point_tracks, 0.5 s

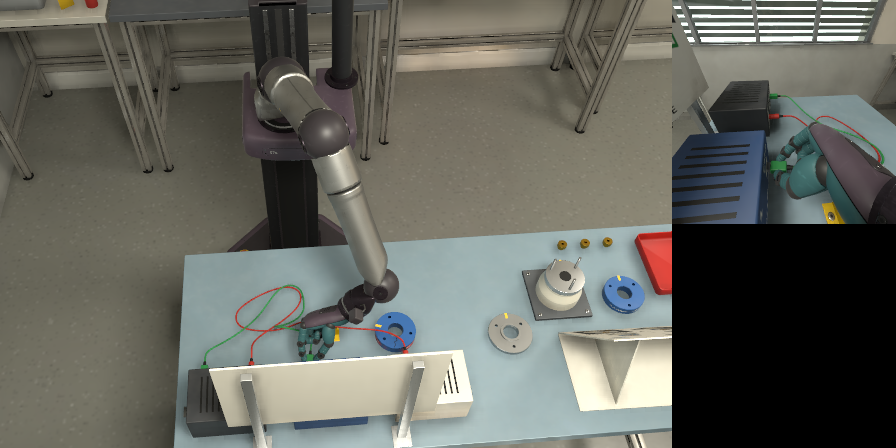R -56 298 1539, -20 93 32, -96 -26 15, 2, tips 14 36 124, 19 60 126, 7 45 63, -10 43 55, -22 42 51. Base. Camera 1471, 1 -59 -81
0: (320.4, 308.4, 1.501)
1: (314.8, 357.3, 1.537)
2: (305.5, 354.5, 1.541)
3: (0.014, 0.036, 0.124)
4: (0.019, 0.060, 0.126)
5: (0.007, 0.045, 0.063)
6: (-0.010, 0.043, 0.055)
7: (-0.022, 0.042, 0.051)
base: (0.000, 0.000, 0.000)

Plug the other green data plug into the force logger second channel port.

0: (320.2, 312.0, 1.493)
1: (314.0, 360.5, 1.531)
2: (305.5, 358.0, 1.534)
3: (0.021, 0.061, 0.113)
4: (0.021, 0.029, 0.111)
6: (-0.010, 0.044, 0.055)
